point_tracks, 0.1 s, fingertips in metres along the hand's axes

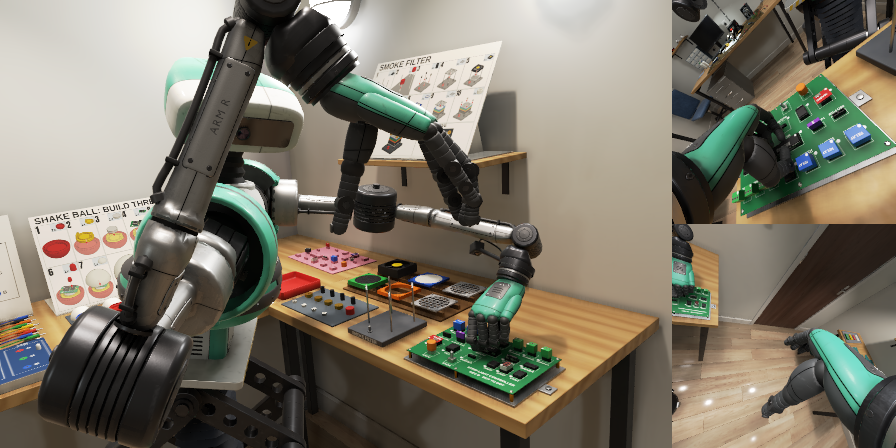R 62 -8 481, 9 97 21, 99 -10 4, 96, tips 15 -12 123, 21 106 124, 4 106 125, -13 107 122, -28 104 102. L 284 239 953, 4 98 19, 77 -15 61, 3, tips 18 -33 106, 18 -58 107, 7 -44 65, -10 -42 57, -22 -41 52. Base. Camera 486, -9 -97 -21
0: (391.4, 85.1, 0.457)
1: (339.1, 221.1, 0.479)
2: (459.7, 209.1, 0.484)
3 thumb: (0.015, -0.012, 0.123)
4 index: (0.021, 0.106, 0.124)
5 middle: (0.004, 0.106, 0.125)
6 ring: (-0.013, 0.107, 0.122)
7 little: (-0.028, 0.104, 0.102)
10: (486.5, 288.8, 0.930)
11: (489.2, 347.8, 0.960)
12: (482.0, 351.5, 0.946)
13 thumb: (0.018, -0.033, 0.106)
14 index: (0.018, -0.058, 0.107)
15 middle: (0.007, -0.044, 0.065)
16 ring: (-0.010, -0.042, 0.057)
17 little: (-0.022, -0.041, 0.052)
base: (0.000, 0.000, 0.000)

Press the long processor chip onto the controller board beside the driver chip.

0: (393.1, 85.5, 0.456)
1: (340.5, 221.4, 0.479)
2: (461.1, 209.6, 0.483)
10: (486.3, 294.8, 0.933)
11: (488.2, 353.5, 0.963)
12: (481.9, 356.8, 0.951)
13 thumb: (0.018, -0.037, 0.104)
14 index: (0.019, -0.052, 0.106)
17 little: (-0.021, -0.041, 0.052)
